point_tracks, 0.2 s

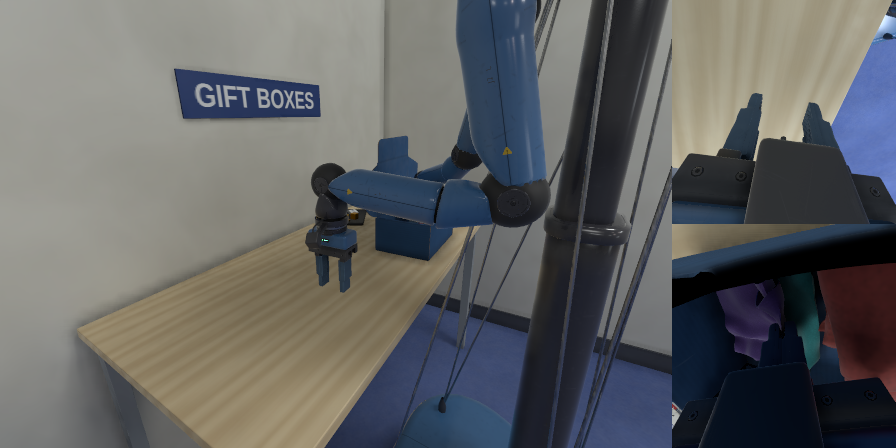R 302 29 1252, -27 95 -15, 50 27 83, 4. L -4 128 691, 4 95 31, 84 14 -53, 45. Base. Camera 471, -4 -95 -31
0: (417.0, 202.1, 1.270)
1: (409.3, 229.6, 1.242)
2: (411.1, 231.0, 1.261)
10: (331.0, 229.9, 0.654)
11: (345.8, 284.5, 0.674)
12: (321.3, 277.5, 0.708)
base: (0.000, 0.000, 0.000)

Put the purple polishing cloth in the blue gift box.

0: (417.0, 201.9, 1.270)
1: (408.9, 228.9, 1.237)
2: (411.7, 231.2, 1.268)
10: (331.1, 229.9, 0.654)
11: (345.8, 284.5, 0.674)
12: (321.3, 277.5, 0.708)
